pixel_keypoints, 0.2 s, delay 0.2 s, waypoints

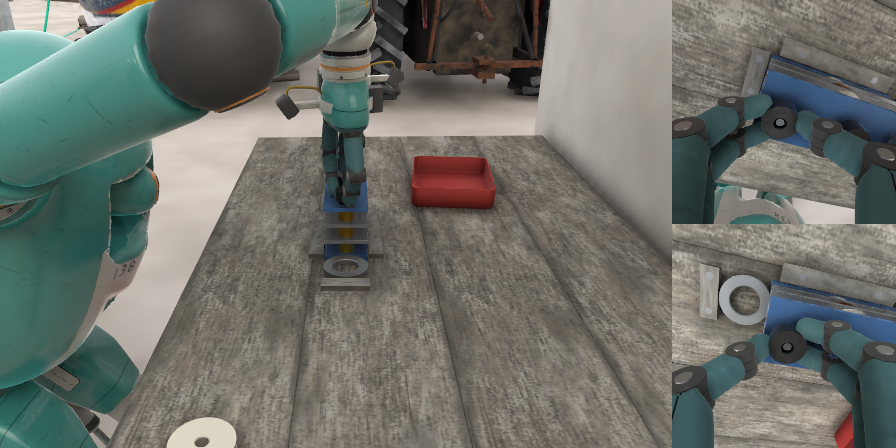R 13 -44 789, 1 89 46, -25 -44 86, 16, tips 0 -17 144, 12 17 146, -12 16 146. L 16 -94 897, 1 92 38, 26 37 -89, 15, tips 0 16 143, 12 -17 145, -12 -17 145. Base. Camera 385, -2 -91 -42

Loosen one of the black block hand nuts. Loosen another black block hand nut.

R509310501518449517503445485t500531482i500474487m500475488 L511279499517403514505402486t500469481i500529486m500529487 B499500500
